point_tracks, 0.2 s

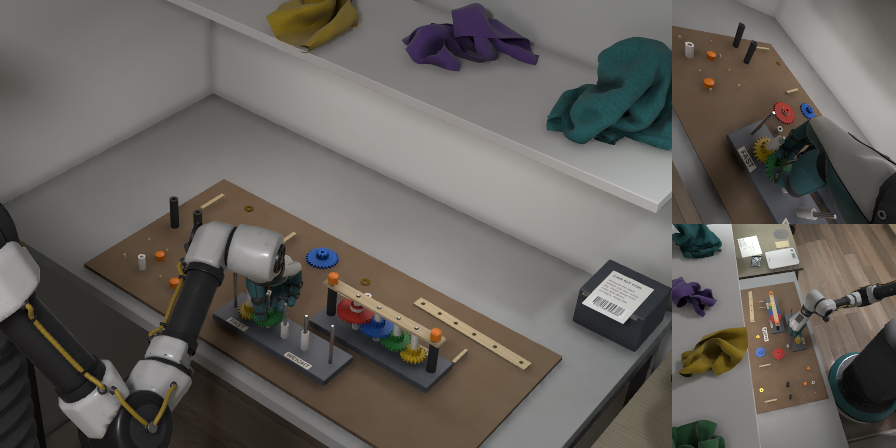R -117 136 1823, -5 80 59, 20 -58 79, 13, tips 15 32 124, 21 58 124, 3 61 125, -13 55 122, -28 57 109. Base. Camera 1263, 5 -80 -60
0: (263.7, 248.3, 1.751)
1: (260.4, 313.0, 1.810)
2: (265.3, 300.2, 1.836)
3: (0.015, 0.032, 0.124)
4: (0.021, 0.058, 0.124)
5: (0.003, 0.061, 0.125)
6: (-0.013, 0.055, 0.122)
7: (-0.028, 0.057, 0.109)
base: (0.000, 0.000, 0.000)

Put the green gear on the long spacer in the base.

0: (263.6, 248.3, 1.751)
1: (261.3, 310.6, 1.815)
2: (264.4, 302.6, 1.831)
3: (0.013, 0.039, 0.122)
4: (0.021, 0.057, 0.124)
5: (0.004, 0.055, 0.122)
